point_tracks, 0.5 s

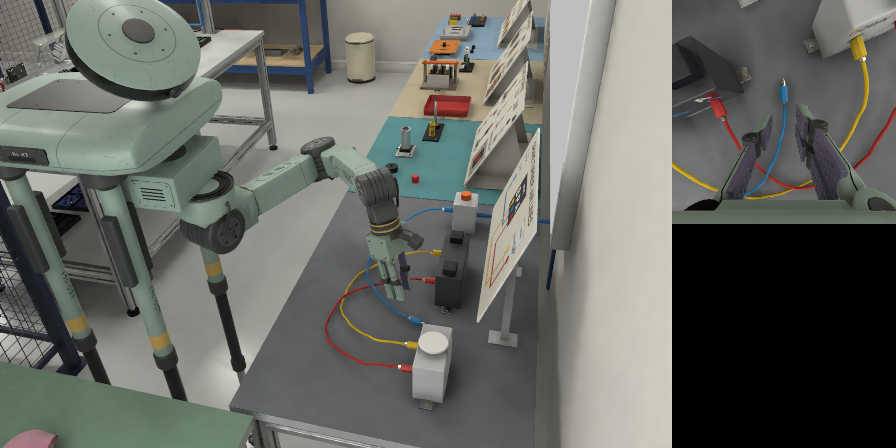R 144 140 1278, 25 88 40, -64 46 -61, 30. Base. Camera 918, -7 -83 -55
0: (388.2, 239.2, 1.230)
1: (406.3, 280.3, 1.293)
2: (393.5, 292.2, 1.262)
base: (0.000, 0.000, 0.000)

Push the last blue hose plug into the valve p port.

0: (396.2, 256.6, 1.238)
1: (413.7, 296.1, 1.303)
2: (401.8, 308.7, 1.271)
